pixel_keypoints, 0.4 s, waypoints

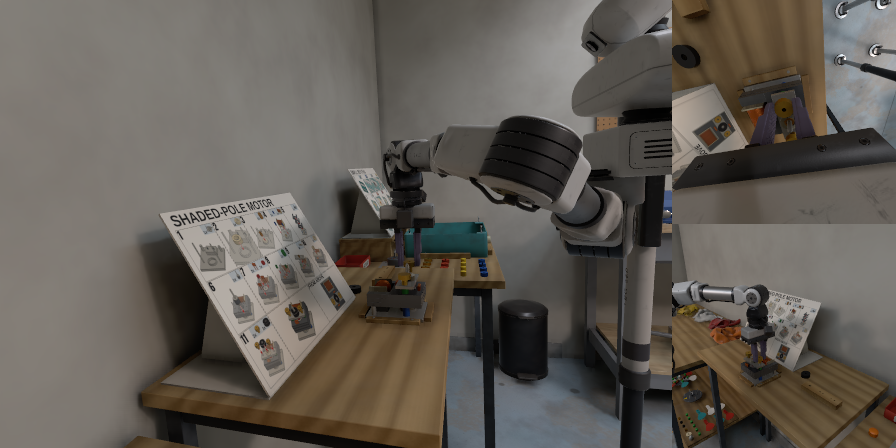R 159 79 828, 7 99 13, 95 -2 -32, 24. Base. Camera 304, -7 -99 -13

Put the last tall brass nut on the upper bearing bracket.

R569475501564556499580557503 B500500500
